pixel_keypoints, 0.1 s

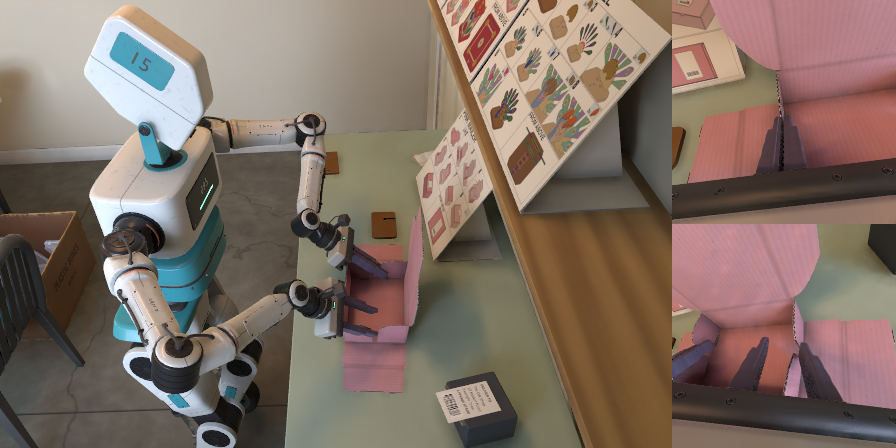R 85 236 1468, 70 32 64, -4 91 -42, 46. L 126 131 1661, 80 51 32, -8 62 -78, 2. Base. Camera 1171, -6 -78 -62

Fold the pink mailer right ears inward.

R499618515535626509535663501 L511543505545578507545573503 B500500500
